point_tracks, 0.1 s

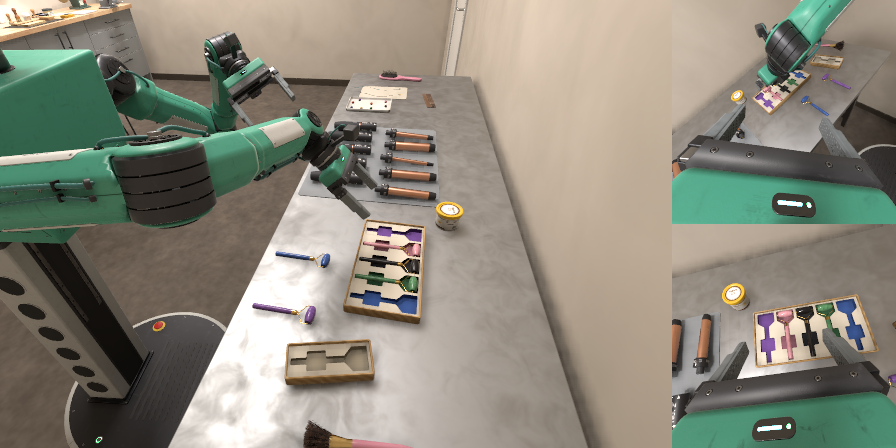R 72 -60 827, 70 64 32, -22 62 -76, 110. L -158 -276 875, 60 78 -18, -80 60 -7, 110. Camera 630, -2 -78 -63
0: (329.9, 160.0, 0.788)
1: (370.7, 181.5, 0.876)
2: (362.2, 213.6, 0.778)
10: (242.0, 73.7, 0.896)
11: (247.8, 124.3, 0.870)
12: (291.4, 93.1, 0.879)

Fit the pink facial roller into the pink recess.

0: (327.3, 159.6, 0.789)
1: (368.4, 181.3, 0.877)
2: (359.3, 213.3, 0.779)
10: (242.1, 73.7, 0.896)
11: (247.9, 124.3, 0.870)
12: (291.5, 93.2, 0.879)
